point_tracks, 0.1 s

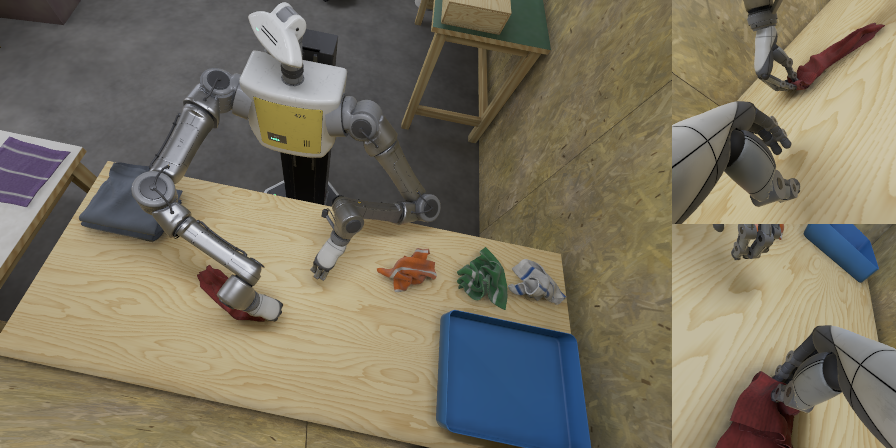R -235 289 1081, -28 35 90, 92 37 14, 1, tips 17 40 135, 26 57 136, 6 58 137, -11 51 131. L -46 145 1118, -8 42 90, 54 -75 39, 43, tips 14 -21 134, 25 -80 135, 6 -81 135, -11 -81 131. Base. Camera 1150, 8 -42 -90
0: (270.1, 302.9, 0.974)
1: (263.9, 306.1, 1.080)
2: (269.7, 308.1, 1.083)
3: (0.017, 0.040, 0.135)
4: (0.026, 0.057, 0.136)
5: (0.006, 0.058, 0.137)
6: (-0.011, 0.051, 0.131)
10: (323.6, 252.3, 1.009)
11: (326.9, 256.7, 1.130)
12: (317.1, 270.8, 1.105)
13: (0.014, -0.021, 0.134)
14: (0.025, -0.080, 0.135)
15: (0.006, -0.081, 0.135)
16: (-0.011, -0.081, 0.131)
base: (0.000, 0.000, 0.000)

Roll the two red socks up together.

0: (269.7, 302.9, 0.974)
1: (263.8, 306.1, 1.080)
2: (269.3, 308.1, 1.083)
3: (0.024, 0.088, 0.107)
4: (0.019, 0.030, 0.122)
5: (0.005, 0.040, 0.128)
6: (-0.011, 0.052, 0.132)
10: (323.2, 252.2, 1.009)
11: (326.7, 256.6, 1.130)
12: (316.9, 270.8, 1.105)
15: (0.006, -0.080, 0.135)
base: (-0.007, 0.033, -0.001)
